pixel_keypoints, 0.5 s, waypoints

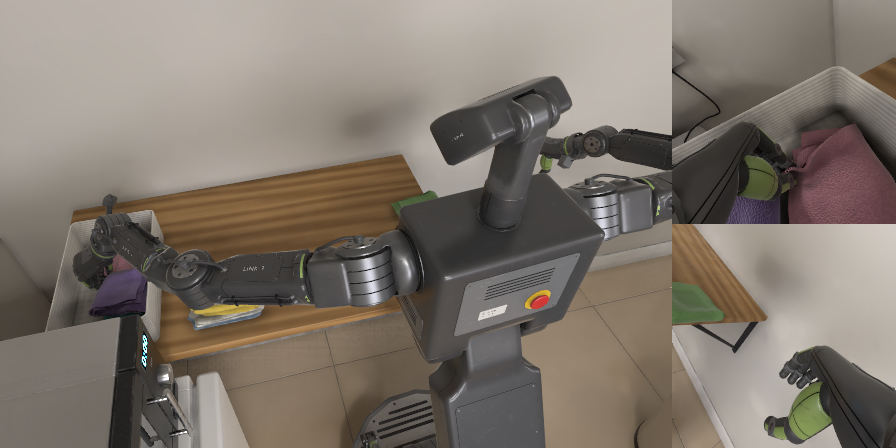R 523 -146 1342, -12 57 81, -65 -66 37, 53, tips 15 13 125, 21 81 125, 4 80 125, -12 81 122, -28 83 110. L -582 123 1225, 3 52 86, 97 -23 10, 0, tips 16 -36 126, 23 -51 126, 4 -51 126, -12 -47 122, -27 -49 109. Base. Camera 1863, -3 -71 -71

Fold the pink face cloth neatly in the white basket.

R708374500697431501678409499t500500500m500500500r499499501l500500500 L245527492268562491263564491t501476491i497514494m500507496r500499500l499500500 B500500500
